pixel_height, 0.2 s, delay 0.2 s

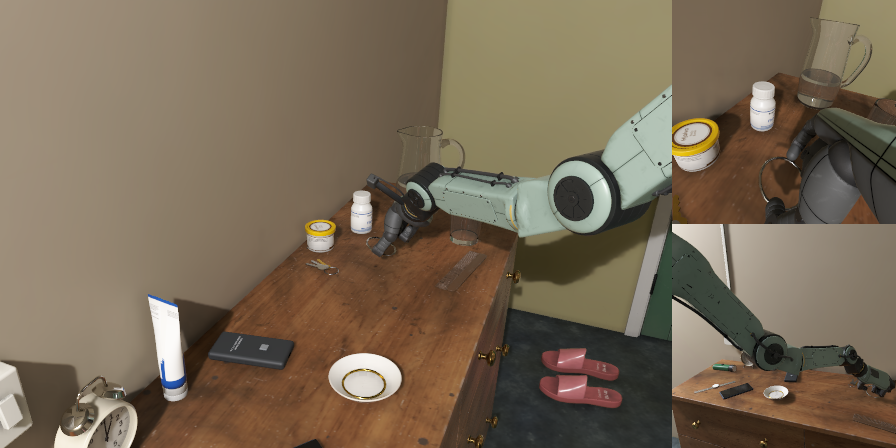R 98 577 1129, -43 89 15, 34 0 94, 35, tips 21 19 135, 21 94 135, 8 53 78, -13 50 70. Camera 612, 0 42 91, 100 0 0

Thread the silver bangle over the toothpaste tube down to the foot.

R375235064500498499485t500504499i501494499m500500500r500500500
